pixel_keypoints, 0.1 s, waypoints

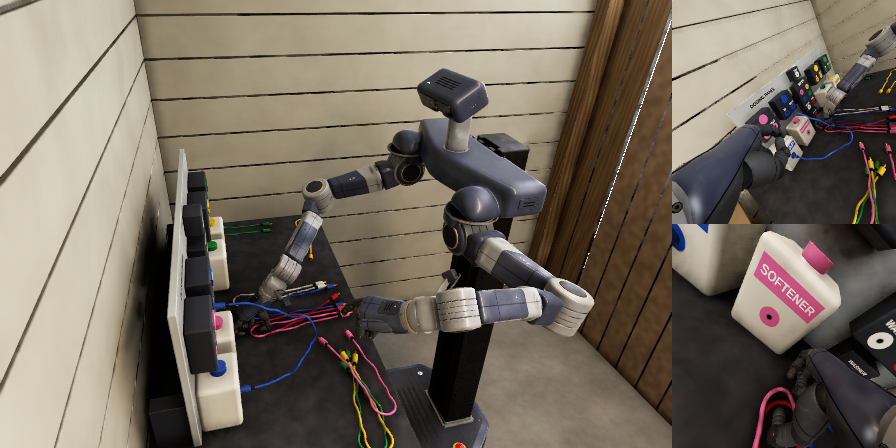R -252 331 1420, -3 86 51, -95 13 -28, 27, tips 16 18 106, 16 76 107, 6 43 74, -10 41 65, -22 39 59. L 67 221 968, -22 67 71, 87 47 -16, 0, tips 32 -78 94, 29 -110 121, 5 -40 64, -10 -38 58, -22 -38 54. Base. Camera 1014, 2 -86 -51

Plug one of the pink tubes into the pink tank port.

R414613499427657501408663499t500500500i500500500m500500500r500500501l500500500 L549610500t500501501i500500500r500500501l500500500 B500500500
